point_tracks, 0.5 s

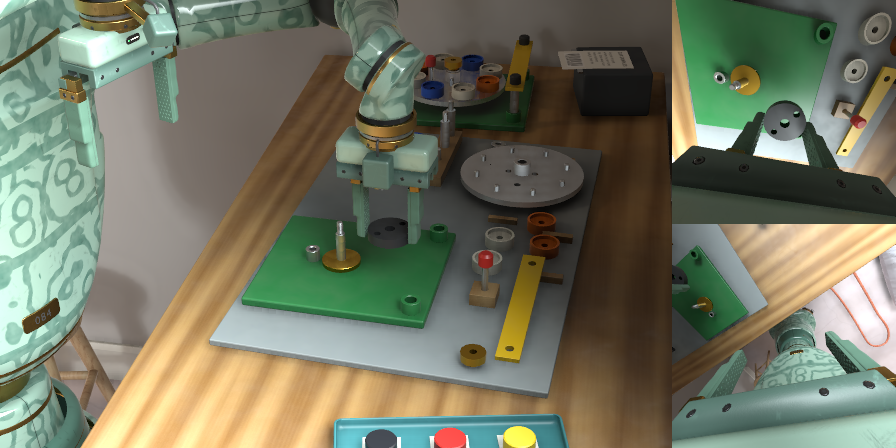R -215 -96 1163, 3 86 51, -57 44 -70, 110. L 64 5 1352, 4 86 50, 94 13 -31, 53. Base. Camera 794, -4 -86 -51
0: (112.2, 20.3, 1.102)
1: (169.8, 107.5, 1.208)
2: (82.6, 155.1, 1.117)
10: (385.6, 137.6, 1.292)
11: (416.8, 231.4, 1.341)
12: (359.0, 223.3, 1.363)
base: (0.000, 0.000, 0.000)

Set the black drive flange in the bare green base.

0: (112.0, 20.2, 1.102)
1: (169.7, 107.5, 1.208)
2: (82.5, 155.0, 1.117)
10: (350.8, 115.4, 1.316)
11: (378.8, 203.0, 1.377)
12: (327.6, 205.4, 1.376)
